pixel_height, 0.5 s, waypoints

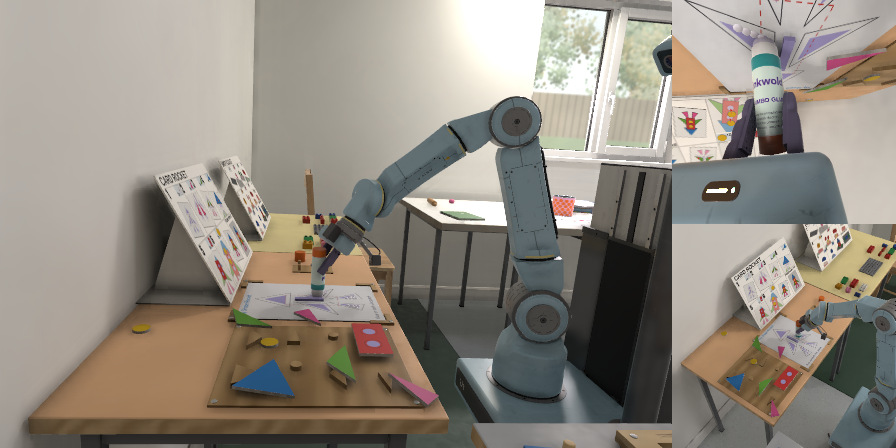R -14 279 920, -54 81 -22, 42 3 -91, 29. Base. Camera 349, 1 19 98, 100 -6 0

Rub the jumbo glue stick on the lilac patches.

R317268068501500501471 B500500500
